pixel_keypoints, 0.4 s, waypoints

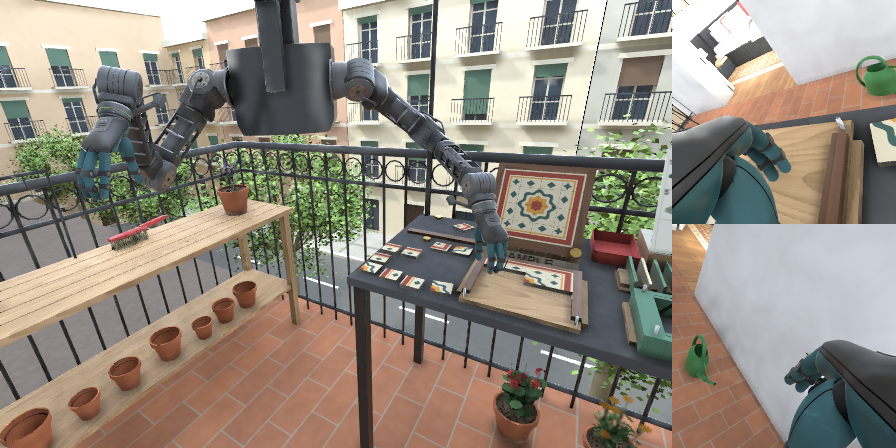R -451 -82 712, 6 93 37, -8 37 -93, 96, tips 15 -12 123, 21 106 124, 4 106 125, -13 107 122. L 419 107 948, 8 93 35, -9 -35 93, 62, tips 15 -9 124, 24 -85 126, 7 -86 125, -10 -40 66. Base. Camera 533, -6 -93 -36

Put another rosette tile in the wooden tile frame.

R268352500303430500266452500 L612493534614543521605559546t500500500i500500500m500500500r500500499 B500500500
